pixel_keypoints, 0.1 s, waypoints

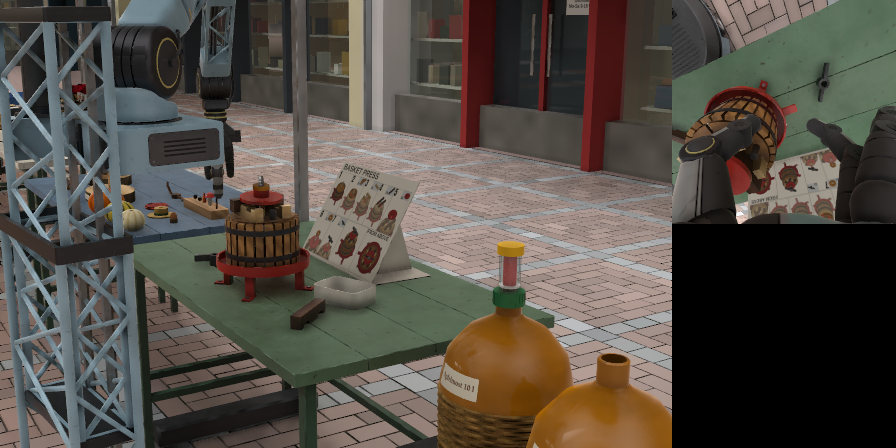R -317 -101 2442, 2 97 23, -10 -23 97, 63, tips 0 -44 176, 30 121 160, 0 42 178, -30 124 157. Camera 707, -1 -97 -23

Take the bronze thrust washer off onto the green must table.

R395355473396427471397419475t500500500i500503497m500500500r500499501
